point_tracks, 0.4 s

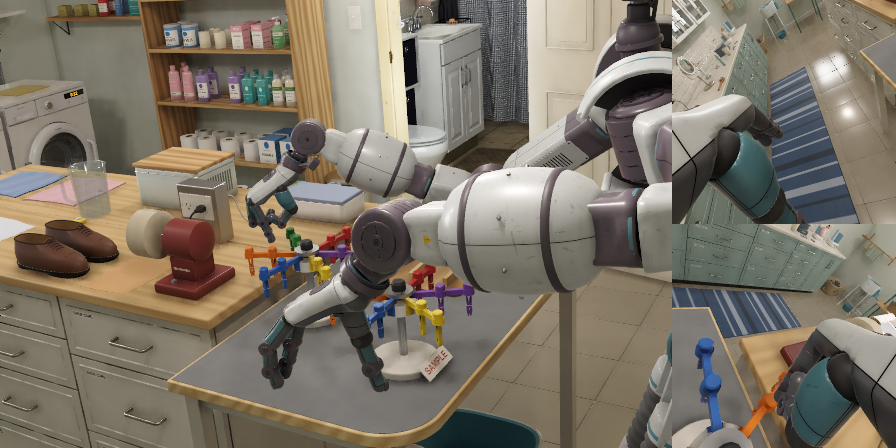R -152 26 2107, 10 93 34, -99 13 -7, 0, tips 30 54 100, 26 61 154, 9 55 93. L -10 208 1216, 10 93 35, 94 3 -35, 119, tips 21 14 152, 30 -130 154, 6 -130 154. Base. Camera 952, -9 -93 -35
0: (264.7, 186.2, 2.066)
1: (275.2, 233.4, 2.108)
2: (266.9, 234.5, 2.107)
3: (0.030, 0.054, 0.100)
4: (0.026, 0.061, 0.154)
5: (0.009, 0.055, 0.093)
10: (319.1, 295.4, 1.174)
11: (376.1, 379.0, 1.192)
12: (281.6, 369.8, 1.240)
13: (0.021, 0.014, 0.152)
14: (0.030, -0.130, 0.154)
15: (0.006, -0.130, 0.154)
base: (0.000, 0.000, 0.000)

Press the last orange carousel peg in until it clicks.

0: (263.7, 184.8, 2.066)
1: (274.3, 232.0, 2.107)
2: (266.0, 233.1, 2.106)
3: (0.030, 0.055, 0.099)
4: (0.026, 0.060, 0.154)
10: (319.8, 295.6, 1.174)
11: (376.8, 379.3, 1.191)
12: (282.2, 370.0, 1.239)
